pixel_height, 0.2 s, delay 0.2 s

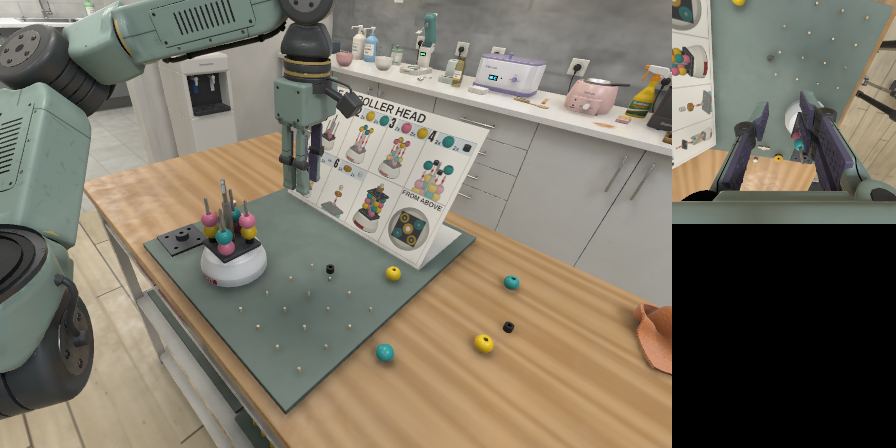R -35 245 489, -1 100 0, -53 -1 -84, 35. Base. Camera 470, 3 57 82, 100 -6 0

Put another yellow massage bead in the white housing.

R350212159500523499500 B500500500
